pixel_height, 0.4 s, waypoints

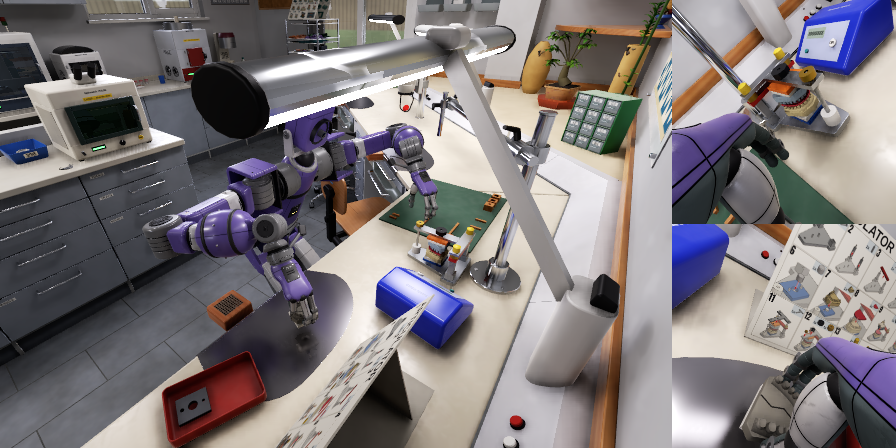R -95 624 569, 0 100 0, 53 0 -85, 54, tips 15 14 124, 23 85 126, 6 79 125, -10 43 56. L 290 599 1007, 0 100 0, -48 0 88, 75, tips 15 -1 125, 24 -92 126, 6 -92 126, -10 -40 66. Base. Camera 690, -1 54 84, 100 2 0

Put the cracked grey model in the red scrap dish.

R250353066500503499485t502530493i499484499m500486497r500500500 L419209092500500500501t500500500i500500500m500500500r500500499 B500500500
